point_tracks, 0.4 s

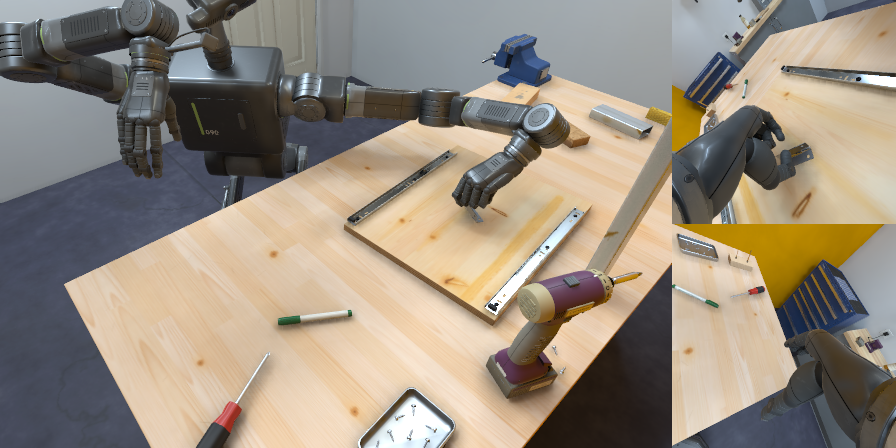R -307 -129 804, -1 74 67, -7 67 -74, 96, tips 15 -12 123, 21 106 124, 4 106 125, -13 107 122, -28 104 102. L 300 -39 991, -9 77 64, 93 -16 32, 7, tips 17 -31 106, 18 -62 108, 7 -44 74, -10 -40 66, -21 -39 60. Camera 674, 1 -74 -67
0: (146.8, 88.8, 0.723)
1: (175.8, 134.9, 0.847)
2: (153.0, 170.2, 0.761)
3: (0.015, -0.012, 0.123)
4: (0.021, 0.106, 0.124)
5: (0.004, 0.106, 0.125)
6: (-0.013, 0.107, 0.122)
7: (-0.028, 0.104, 0.102)
10: (486.4, 159.1, 0.915)
11: (475.0, 204.4, 0.995)
12: (464.7, 206.2, 0.987)
13: (0.017, -0.031, 0.106)
14: (0.018, -0.062, 0.108)
15: (0.007, -0.044, 0.074)
16: (-0.010, -0.040, 0.066)
17: (-0.021, -0.039, 0.060)

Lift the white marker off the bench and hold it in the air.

0: (147.0, 88.9, 0.723)
1: (175.9, 135.0, 0.847)
2: (153.1, 170.3, 0.761)
10: (486.0, 159.1, 0.913)
11: (475.1, 204.3, 0.995)
12: (463.7, 206.2, 0.985)
13: (0.017, -0.028, 0.107)
14: (0.017, -0.065, 0.108)
15: (0.007, -0.044, 0.073)
17: (-0.021, -0.039, 0.059)
